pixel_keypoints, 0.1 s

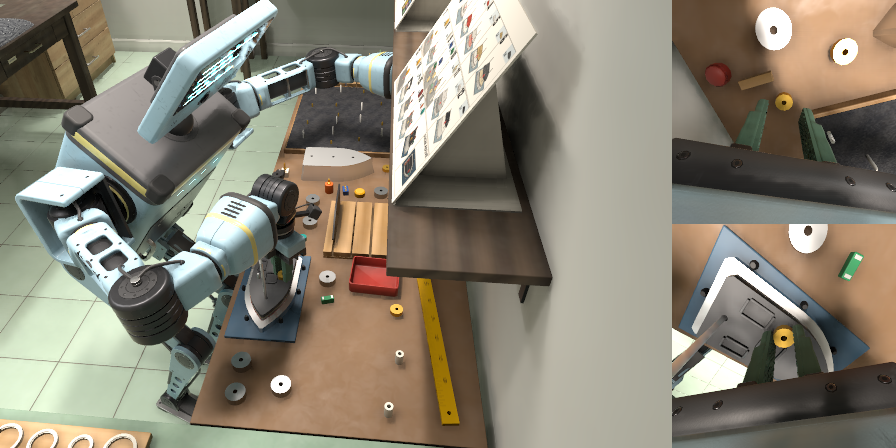R -115 104 1112, 0 77 64, 71 45 -54, 21. L 235 -221 1497, 0 77 64, -82 -36 44, 36. Base. Camera 862, -1 -76 -65

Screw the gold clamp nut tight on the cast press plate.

R442508500445565497447574504 L583330500 B500500500
